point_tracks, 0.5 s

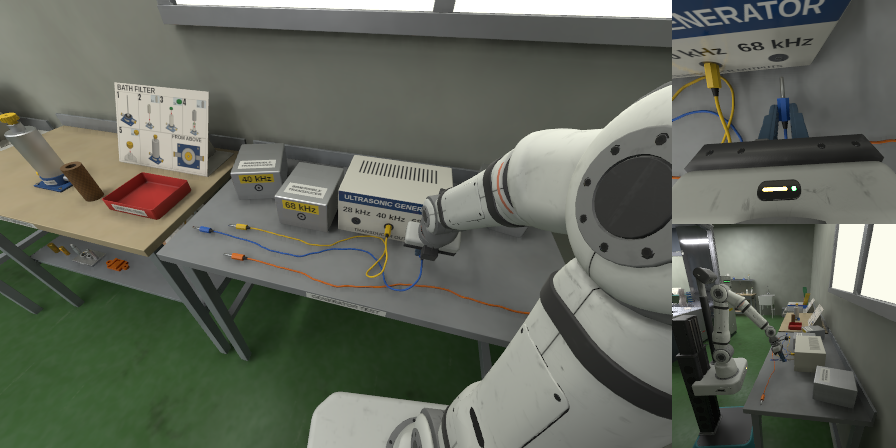R 222 71 678, 11 40 91, 96 19 -20, 15. Base. Camera 576, 0 -73 -69
0: (432.6, 233.6, 0.569)
1: (415.1, 249.5, 0.682)
2: (429.4, 252.4, 0.675)
base: (0.000, 0.000, 0.000)

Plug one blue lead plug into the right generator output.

0: (432.4, 229.8, 0.580)
1: (418.0, 246.7, 0.691)
2: (426.1, 248.3, 0.687)
